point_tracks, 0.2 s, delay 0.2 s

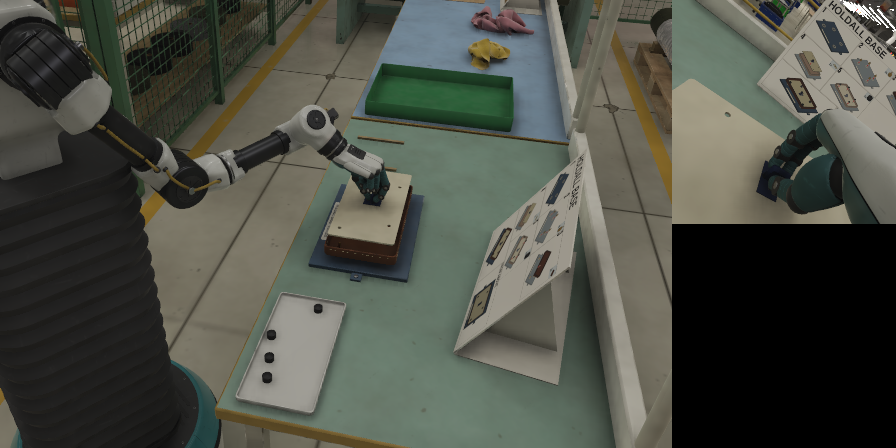R 85 -67 1440, 20 82 54, 95 -2 -32, 3, tips 15 37 124, 24 54 125, 6 55 125, -10 43 56, -22 41 51. Base. Camera 1687, 3 -81 -58
0: (362.8, 148.0, 1.375)
1: (367.1, 194.1, 1.444)
2: (376.8, 193.8, 1.436)
3: (0.015, 0.037, 0.124)
4: (0.024, 0.054, 0.125)
5: (0.006, 0.055, 0.125)
6: (-0.010, 0.043, 0.056)
7: (-0.022, 0.041, 0.051)
base: (0.000, 0.000, 0.000)

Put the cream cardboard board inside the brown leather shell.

0: (362.9, 157.9, 1.392)
1: (367.6, 203.5, 1.459)
2: (376.0, 203.2, 1.452)
3: (0.019, 0.058, 0.116)
4: (0.021, 0.044, 0.121)
5: (0.005, 0.048, 0.121)
6: (-0.011, 0.043, 0.056)
